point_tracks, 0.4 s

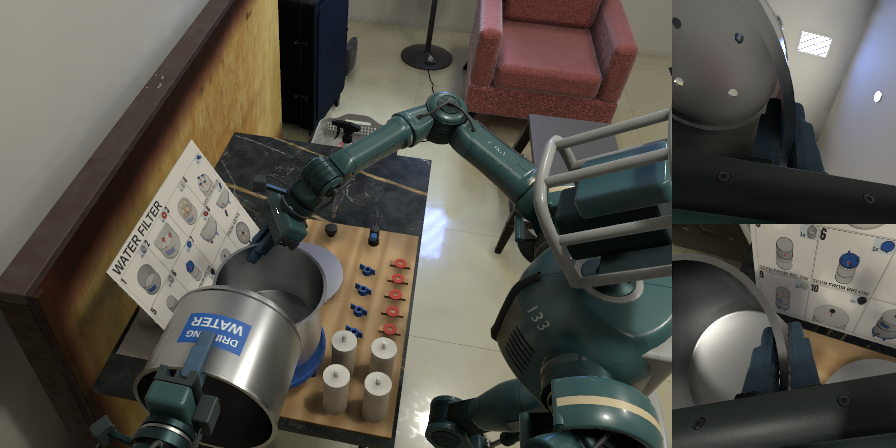R -161 57 1170, -65 68 34, -32 -65 69, 10. L -168 157 789, 20 -67 72, 3 -73 -69, 7. Base. Camera 1836, 3 -73 -69
0: (290.6, 209.7, 1.130)
1: (253.5, 257.6, 1.160)
2: (250.0, 247.1, 1.181)
10: (169.6, 427.3, 0.703)
11: (204.7, 337.3, 0.779)
12: (207.0, 349.7, 0.798)
base: (0.000, 0.000, 0.000)

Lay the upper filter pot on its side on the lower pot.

0: (290.5, 210.2, 1.134)
1: (253.3, 257.0, 1.166)
2: (250.9, 250.0, 1.180)
10: (170.6, 427.0, 0.702)
11: (205.9, 338.1, 0.780)
12: (207.6, 347.1, 0.794)
